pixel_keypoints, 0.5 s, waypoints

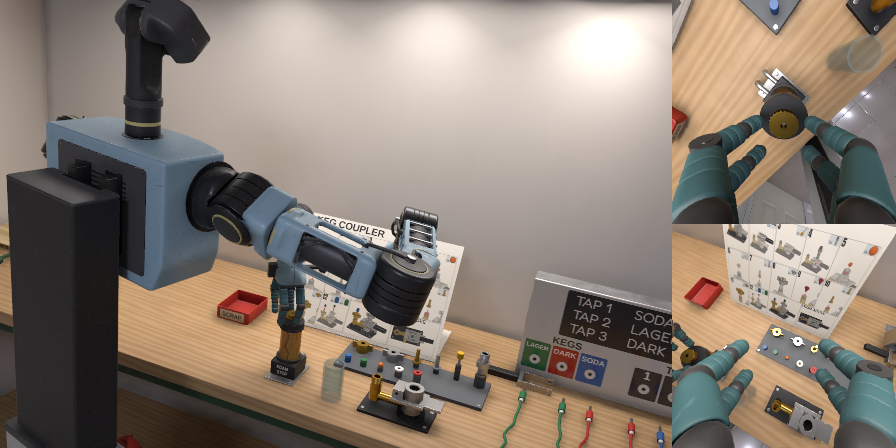R 128 116 1531, -13 50 86, 99 8 10, 72, tips 19 -44 131, 19 44 131, -19 44 131, -19 -44 131. L -113 200 1575, -11 94 33, 28 35 -89, 41, tips 18 29 131, 19 -29 131, -19 -28 131, -19 28 131. Base. Camera 1730, 11 -94 -33

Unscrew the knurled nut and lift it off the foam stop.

R569539500536575500578580500t500500499i500500500m500500500r500500500 L457553513439629518465622507t500500500i500500500m500500500r500500500 B500500500
